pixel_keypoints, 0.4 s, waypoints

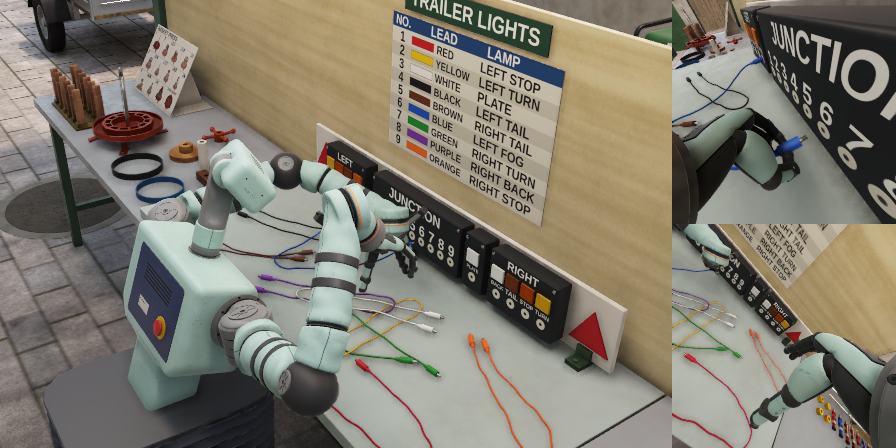R 90 99 1386, 0 87 50, 84 -27 47, 81, tips 13 -10 103, 18 89 104, 3 90 105. L 184 71 2019, 51 66 55, 53 26 -81, 1, tips 15 -28 89, 16 -47 91, 5 -37 53. Base. Camera 1918, 0 -87 -50

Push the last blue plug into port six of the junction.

R551494500 L552493505575538506572537503t502487494i503513492m500500500
